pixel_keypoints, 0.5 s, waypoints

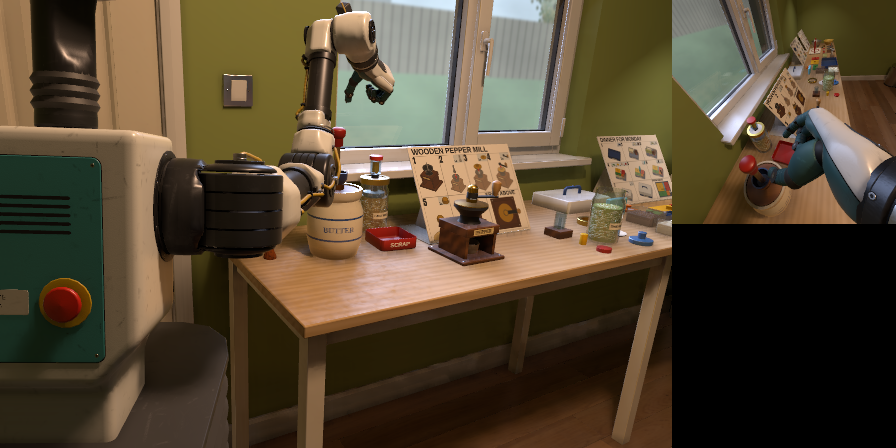R 62 -295 1181, -33 49 81, 90 -9 43, 34, tips 15 13 124, 15 81 125, 7 43 74, -10 40 66, -21 39 60. Base. Camera 461, 4 -96 -28

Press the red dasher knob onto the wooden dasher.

R546251498515309498535309498t500500500i500501500m500500500r500501499l500500500 B500500500
